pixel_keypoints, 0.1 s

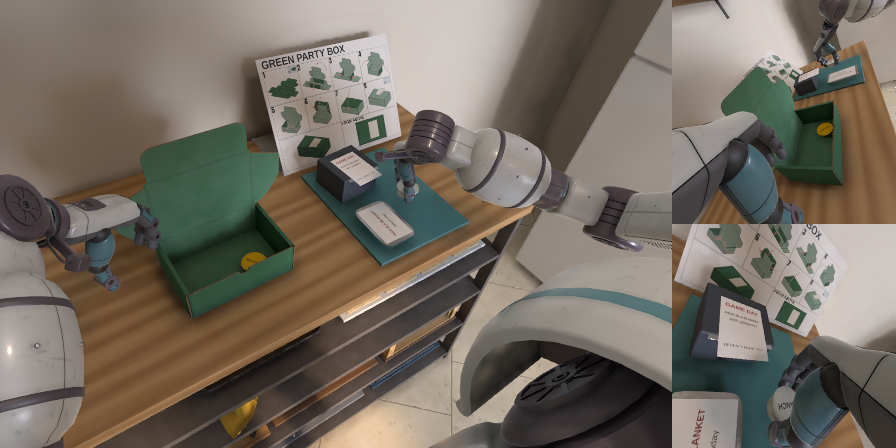R 174 -94 1124, 8 71 70, -6 -70 71, 47, tips 22 22 153, 30 88 155, 6 90 154. L -343 59 749, -6 64 77, -34 71 -62, 71, tips 21 -12 153, 30 -104 154, 5 -104 154. Base. Camera 1650, 9 -70 -71

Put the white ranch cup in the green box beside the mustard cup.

R570380492571449497566429488t501510499i500492498m500497499 L271480500276586498312521502t500500500i500500500m500500500 B500500500
